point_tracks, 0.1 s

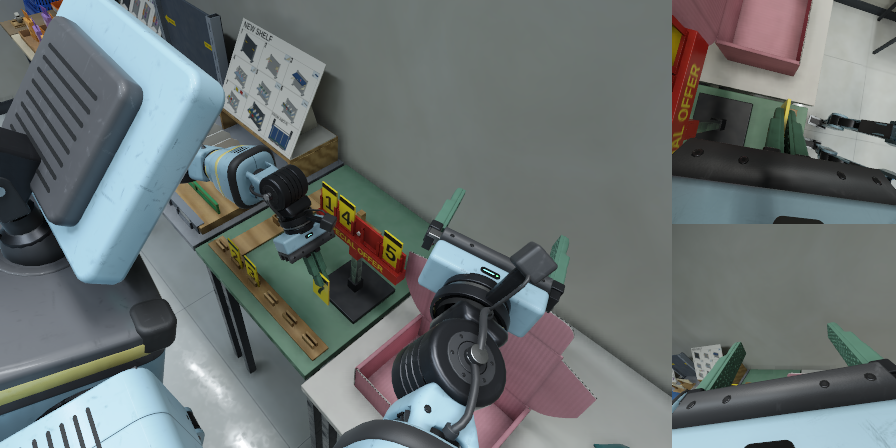R 191 0 503, 48 -58 65, 86 45 -24, 110. L -31 113 928, 33 88 35, -75 47 -47, 3. Base. Camera 974, 1 -69 -73
0: (475.3, 296.8, 0.424)
1: (451.8, 197.5, 0.518)
2: (562.3, 249.8, 0.487)
10: (299.4, 226.8, 0.886)
11: (315.8, 280.5, 0.922)
12: (324.4, 274.7, 0.933)
base: (0.000, 0.000, 0.000)

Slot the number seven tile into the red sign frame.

0: (475.4, 296.9, 0.424)
1: (451.8, 197.6, 0.518)
2: (562.4, 249.8, 0.487)
10: (310.7, 205.1, 0.870)
11: (327.5, 260.2, 0.908)
12: (335.0, 255.2, 0.917)
